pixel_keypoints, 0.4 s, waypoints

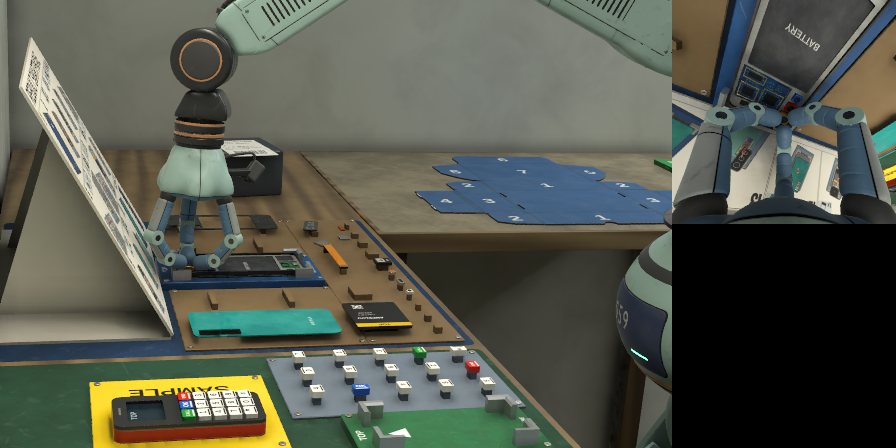R -178 52 1356, -10 98 19, 23 21 -95, 10, tips 0 -12 133, 12 7 133, -12 7 133. Base. Camera 435, 6 -96 -26

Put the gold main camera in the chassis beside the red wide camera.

R361419500352560499354568502t500500500i499499499m501499499
